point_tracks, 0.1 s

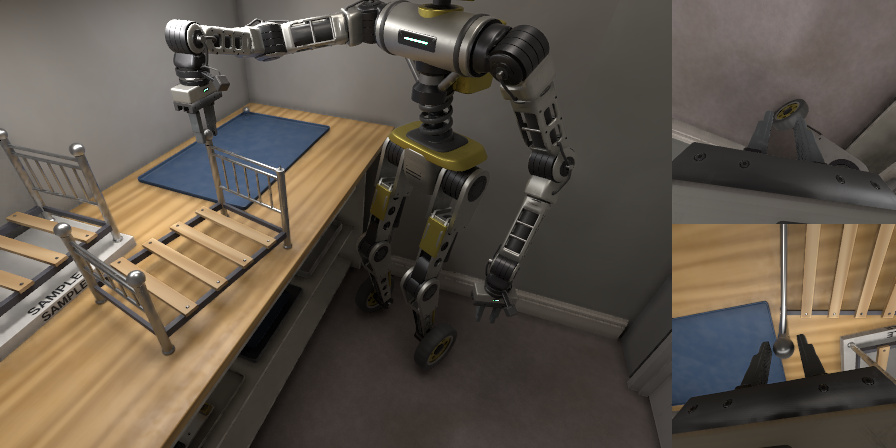R -305 -212 894, -1 79 61, -34 57 -74, 36. L 447 280 1136, 0 79 61, -99 -9 10, 30. Base. Camera 1430, 0 -79 -62
0: (194.4, 81.1, 0.821)
1: (212.6, 128.4, 0.915)
2: (198.4, 137.9, 0.873)
10: (494.9, 289.3, 1.062)
11: (475.7, 315.7, 1.138)
12: (493.0, 317.6, 1.133)
base: (0.000, 0.000, 0.000)

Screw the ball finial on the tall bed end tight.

0: (194.4, 81.1, 0.821)
1: (210.9, 128.2, 0.916)
2: (200.1, 138.1, 0.873)
